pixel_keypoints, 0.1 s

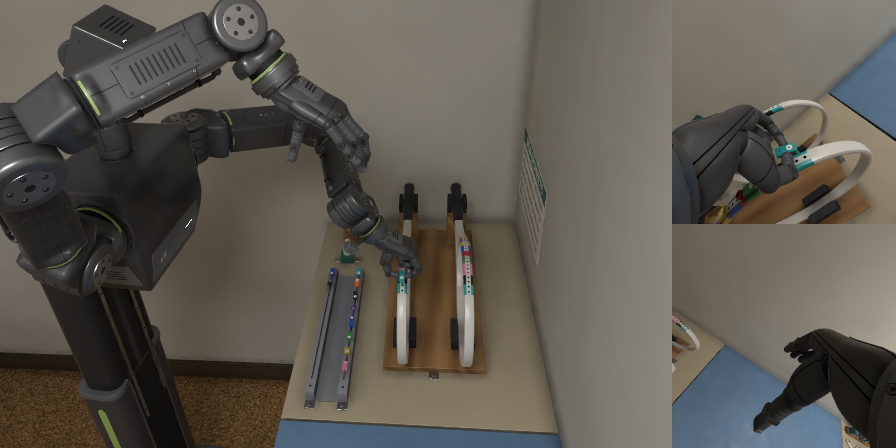R -12 -91 807, 8 83 56, 97 6 -22, 81, tips 13 -10 103, 18 89 104, 3 90 105, -11 90 102, -24 88 86. L 142 114 1271, 13 82 55, -98 3 19, 2, tips 15 -28 90, 16 -48 92, 6 -38 52, -9 -35 47, -18 -35 42. Base. Camera 1097, -8 -83 -56

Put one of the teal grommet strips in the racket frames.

R482270501455397500527401500 L561511502562580501570580502t501495498i500505498m500500500r500500500l500500500 B500500500
